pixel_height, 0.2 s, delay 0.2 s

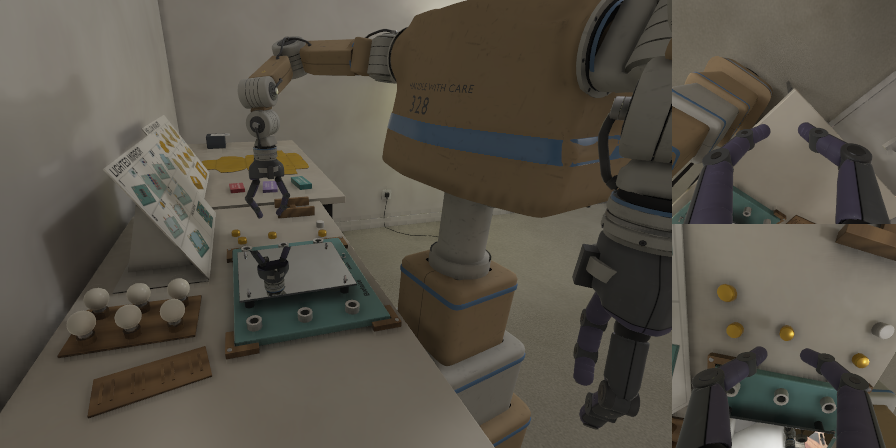R -179 346 893, 0 100 0, 90 0 44, 36, tips 0 -27 146, 0 26 147. L 227 254 227, 0 100 0, -44 0 -90, 30, tips 0 24 146, 0 -23 147. Base. Camera 425, 0 39 92, 100 -1 0

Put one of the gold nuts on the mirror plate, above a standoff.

R269216064500500500501t500501500i500500500 L589389171500500500499i500500500 B500500500
